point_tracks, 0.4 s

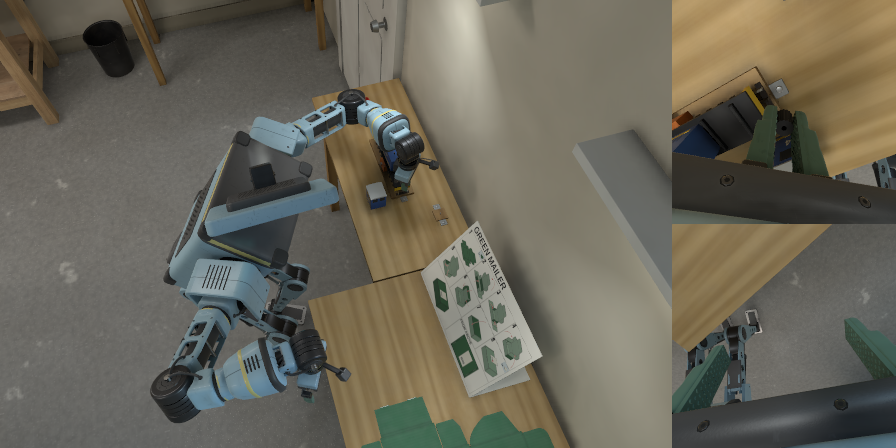R -52 383 1378, 4 51 86, -20 85 -50, 110. L 240 -134 1871, 6 51 86, -44 78 -44, 15. Base. Camera 1645, -4 -51 -86
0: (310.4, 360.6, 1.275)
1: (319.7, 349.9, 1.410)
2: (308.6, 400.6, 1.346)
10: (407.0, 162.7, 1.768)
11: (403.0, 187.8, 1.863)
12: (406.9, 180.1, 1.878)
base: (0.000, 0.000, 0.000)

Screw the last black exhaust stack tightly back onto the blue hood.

0: (310.4, 360.4, 1.276)
1: (319.7, 349.8, 1.411)
2: (308.6, 400.5, 1.346)
10: (398.3, 132.2, 1.787)
11: (397.8, 157.0, 1.885)
12: (395.5, 152.7, 1.895)
